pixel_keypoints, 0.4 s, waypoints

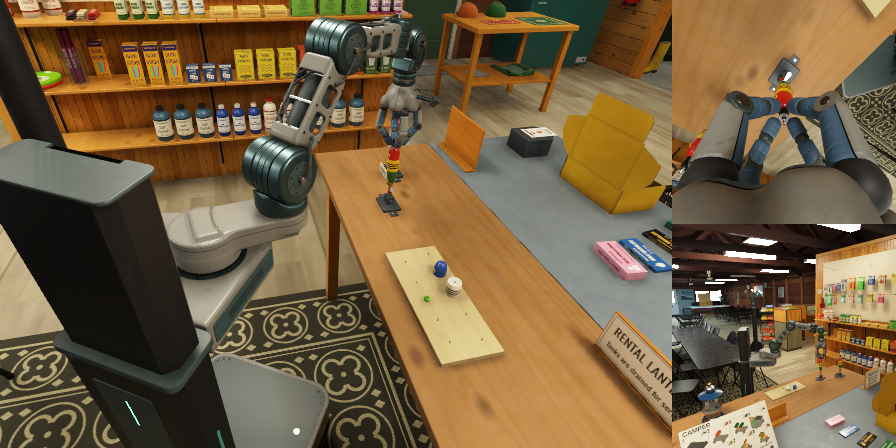R 173 -242 1146, -2 80 60, -100 3 -8, 20, tips 0 -19 158, 19 0 157, 0 19 157, -19 0 157. Base. Camera 1505, 2 -80 -60

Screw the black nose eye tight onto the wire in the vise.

R564311500565372501554373500t500502500i498500500m500498500r502500500 B500500500
